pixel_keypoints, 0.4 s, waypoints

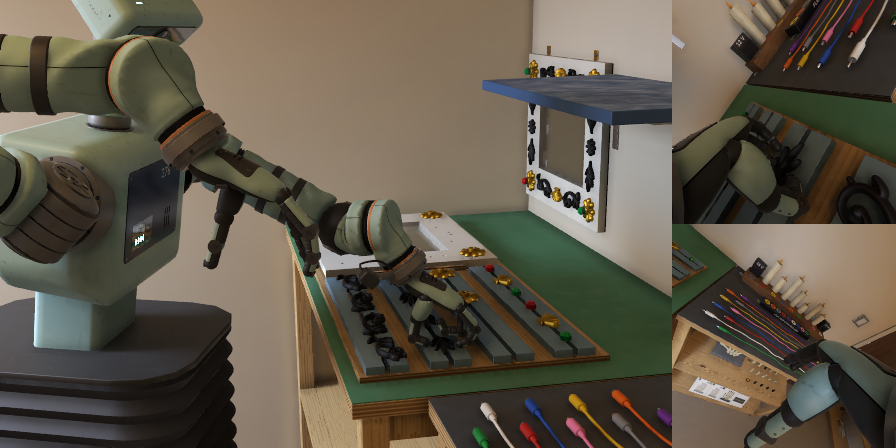R -73 35 820, 3 97 25, 98 2 -21, 81, tips 13 -10 103, 18 89 104, 3 90 105. L 153 178 1220, 3 97 24, -99 -1 17, 23, tips 13 -15 90, 13 -64 91, 5 -36 62. Base. Camera 495, -3 -97 -24

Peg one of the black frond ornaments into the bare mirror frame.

R417369500 L605569501591687500618689501t500496500i500504500m500500500 B500500500
